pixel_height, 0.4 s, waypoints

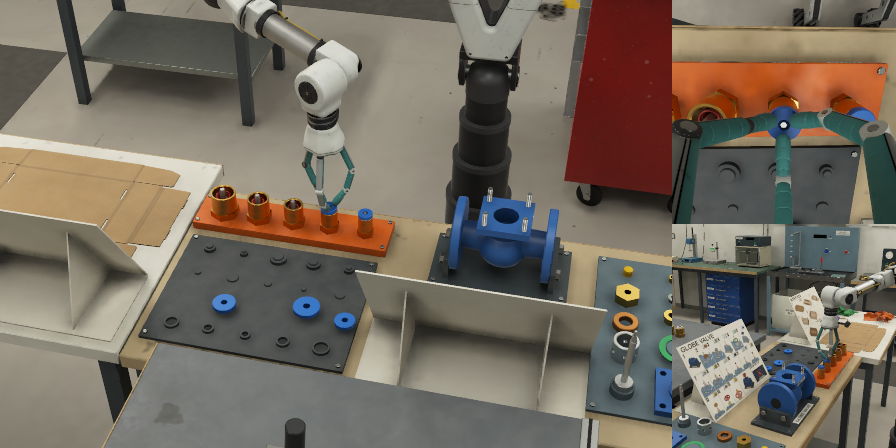R -42 1360 1676, 3 100 -1, 72 -3 -69, 14, tips 0 -14 200, 12 6 199, -11 5 199. Base. Camera 1445, -1 65 76, 100 2 0

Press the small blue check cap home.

R328207067500500500506t500498501i501501501m496503501 B500501500
